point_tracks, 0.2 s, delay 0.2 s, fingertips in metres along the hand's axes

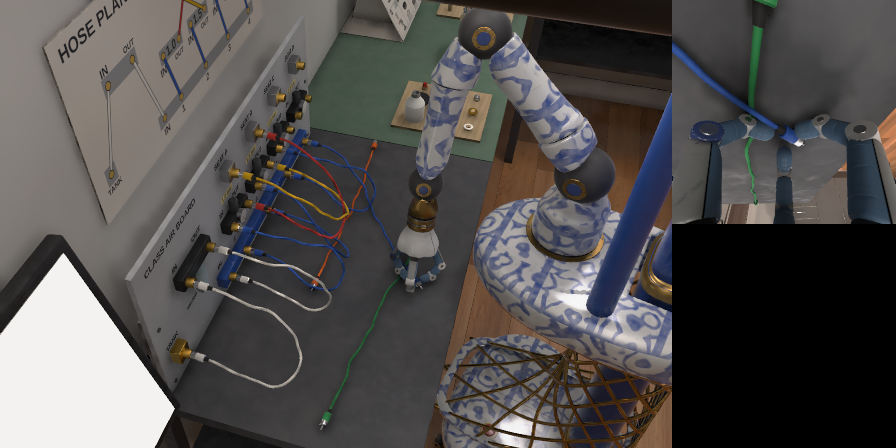R 173 133 1562, -5 86 50, 70 39 -60, 27, tips 0 -20 131, 19 11 133, -19 11 133. Base. Camera 2029, -1 -69 -72
0: (417.9, 236.4, 1.502)
1: (404.3, 277.7, 1.576)
2: (420.1, 286.8, 1.548)
3 thumb: (0.000, -0.020, 0.131)
4 index: (0.019, 0.011, 0.133)
5 middle: (-0.019, 0.011, 0.133)
base: (0.000, 0.000, 0.000)

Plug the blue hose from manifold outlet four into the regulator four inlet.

0: (417.9, 236.0, 1.501)
1: (404.3, 277.3, 1.575)
2: (420.4, 286.6, 1.546)
3 thumb: (0.000, -0.022, 0.133)
4 index: (0.018, 0.011, 0.132)
